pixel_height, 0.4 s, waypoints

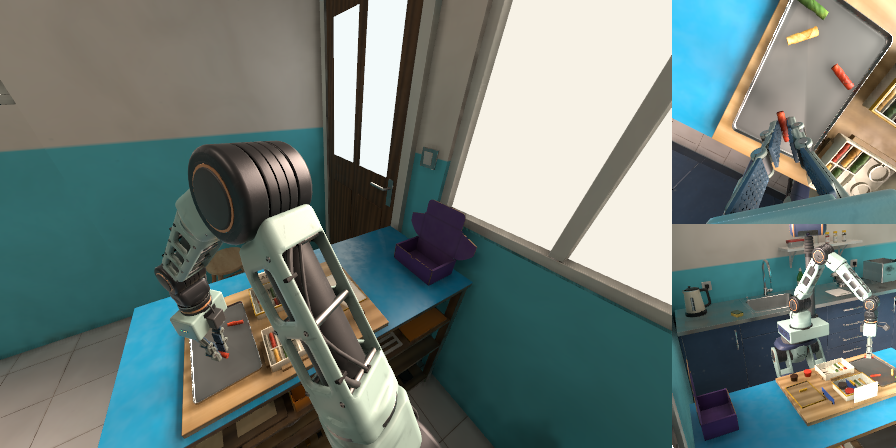R -315 598 342, 0 100 0, 25 0 97, 13. Base. Camera 687, 0 51 86, 100 0 0

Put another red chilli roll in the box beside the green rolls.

R243341104500534500499 B500500500
